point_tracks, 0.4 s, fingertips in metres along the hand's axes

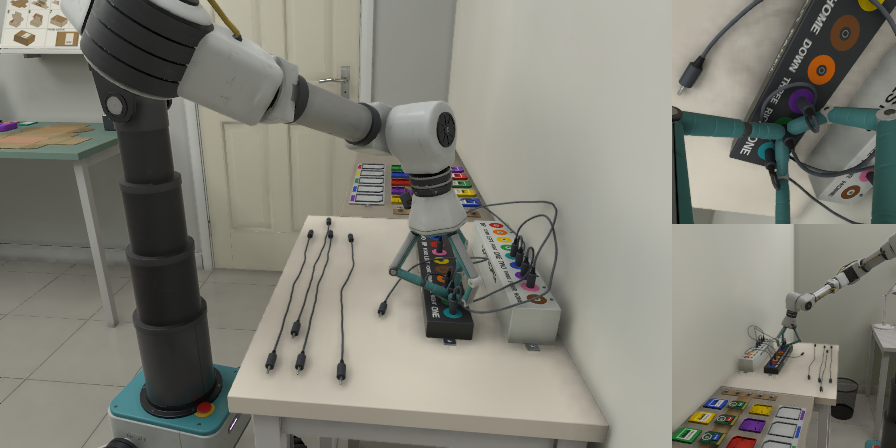R 184 136 759, 22 91 34, 97 -16 -18, 6, tips 0 -5 164, 10 5 167, -11 4 167. Base. Camera 426, 0 -93 -38
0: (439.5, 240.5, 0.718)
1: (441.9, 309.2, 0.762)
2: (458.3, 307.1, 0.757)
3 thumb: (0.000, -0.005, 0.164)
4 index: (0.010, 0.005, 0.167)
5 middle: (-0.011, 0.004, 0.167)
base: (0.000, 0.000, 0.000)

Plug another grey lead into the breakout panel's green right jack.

0: (442.8, 231.0, 0.711)
1: (438.8, 301.4, 0.756)
2: (464.2, 298.5, 0.750)
3 thumb: (0.000, -0.016, 0.167)
4 index: (0.014, 0.008, 0.168)
5 middle: (-0.014, 0.009, 0.168)
